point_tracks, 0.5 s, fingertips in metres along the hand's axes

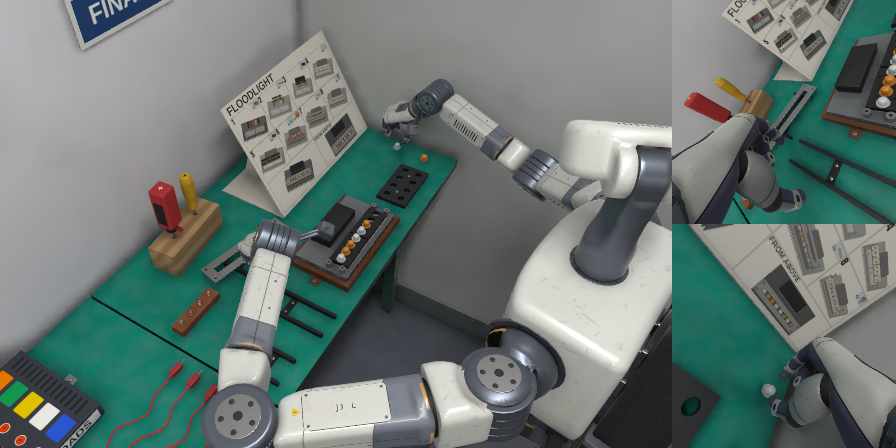R 175 -244 1644, 12 51 85, -88 -35 33, 15, tips 15 26 124, 15 68 125, 6 44 74, -10 40 66, -21 39 60. L -132 95 1192, 0 69 72, 41 66 -63, 44, tips 15 -6 124, 15 -87 125, 6 -43 75, -10 -40 66, -21 -39 59. Base. Camera 1068, 0 -69 -72
0: (395.3, 108.3, 1.541)
1: (402.2, 138.7, 1.638)
2: (391.0, 135.0, 1.649)
3 thumb: (0.015, 0.026, 0.124)
4 index: (0.015, 0.068, 0.125)
5 middle: (0.006, 0.044, 0.074)
6 ring: (-0.010, 0.040, 0.066)
7 little: (-0.021, 0.039, 0.060)
10: (266.0, 229.2, 1.105)
11: (276.4, 280.5, 1.171)
12: (265.8, 258.3, 1.212)
13 thumb: (0.015, -0.006, 0.124)
14 index: (0.015, -0.087, 0.125)
15 middle: (0.006, -0.043, 0.075)
16 ring: (-0.010, -0.040, 0.066)
17 little: (-0.021, -0.039, 0.059)
base: (0.000, 0.000, 0.000)

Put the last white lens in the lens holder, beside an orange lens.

0: (395.6, 107.6, 1.552)
1: (402.7, 138.0, 1.648)
2: (391.7, 134.1, 1.660)
4 index: (0.015, 0.067, 0.125)
6 ring: (-0.011, 0.040, 0.066)
10: (266.0, 229.3, 1.105)
11: (276.4, 280.5, 1.171)
12: (265.9, 258.4, 1.212)
13 thumb: (0.015, -0.007, 0.124)
